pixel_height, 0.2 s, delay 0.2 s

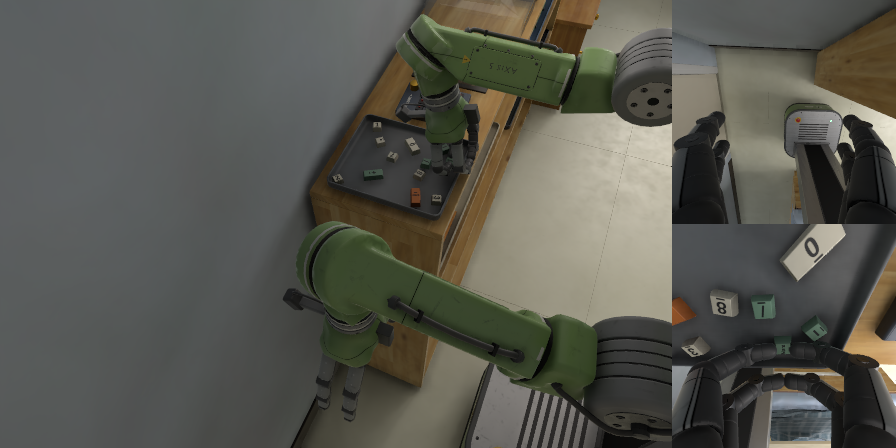R 162 736 626, 28 95 -11, 38 0 93, 12, tips 18 -14 131, 18 14 131, -18 7 130, -18 -7 130. L -33 686 248, 0 100 0, 43 0 90, 126, tips 18 74 147, 18 -74 147, -18 -74 147, -18 74 147. Base. Camera 749, -8 82 56, 100 9 0

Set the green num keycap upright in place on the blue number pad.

R461162017500500500488t500503499i500495498m500498499r500503499 L359356063 B500500500
